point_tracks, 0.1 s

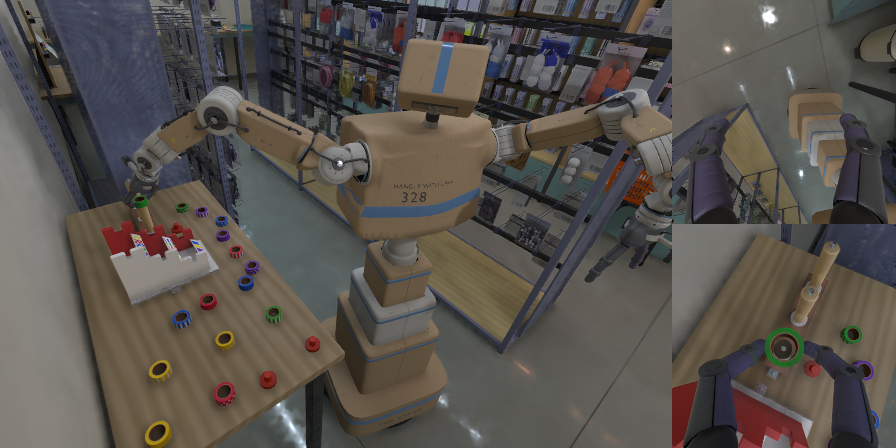R -623 -75 1077, -54 46 70, 49 -51 71, 38, tips 0 -27 146, 0 27 146. L 657 110 802, -5 80 60, -94 17 -30, 126, tips 0 75 146, 0 -74 147. Base. Camera 772, 5 -80 -60
0: (144.7, 178.5, 0.993)
1: (130.9, 203.8, 1.056)
2: (147.3, 195.4, 1.097)
3: (0.000, -0.027, 0.146)
4: (0.000, 0.027, 0.146)
10: (642.3, 229.5, 0.730)
11: (590.3, 276.0, 0.780)
12: (633.0, 262.9, 0.824)
13: (0.000, 0.075, 0.146)
14: (0.000, -0.074, 0.147)
base: (0.000, 0.000, 0.000)

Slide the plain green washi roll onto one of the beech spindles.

0: (147.4, 186.7, 1.009)
1: (135.7, 209.9, 1.077)
2: (147.6, 203.6, 1.108)
3: (0.000, -0.016, 0.143)
4: (0.000, 0.011, 0.142)
10: (642.2, 229.5, 0.730)
11: (590.3, 276.0, 0.780)
12: (633.0, 262.9, 0.824)
